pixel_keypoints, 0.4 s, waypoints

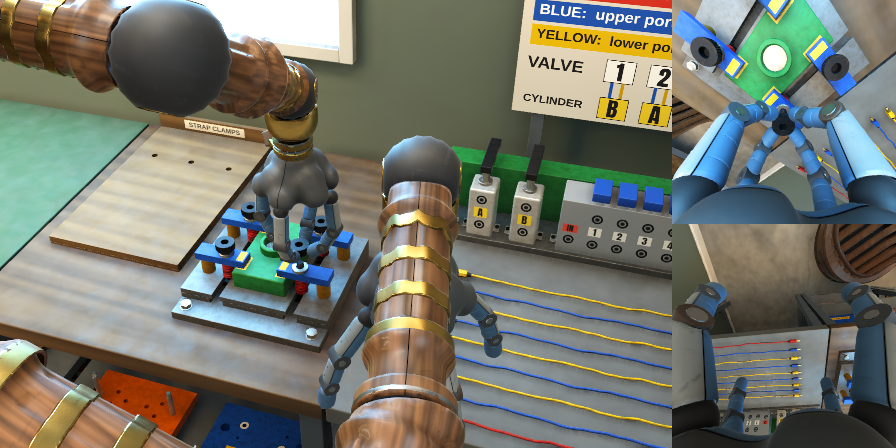R 92 177 965, 3 79 61, -34 -56 75, 195, tips 0 -110 179, 109 0 179, 0 109 179, -109 0 179. L -60 33 1300, 2 79 61, 36 -58 73, 27, tips 0 23 178, 24 0 179, 0 -24 178, -23 -1 178. Base. Camera 952, -3 -79 -61

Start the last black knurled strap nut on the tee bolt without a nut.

R578605500615815500541629500 L460447505467527500459546508t500482490i471500482m500526485r525501485 B500500500
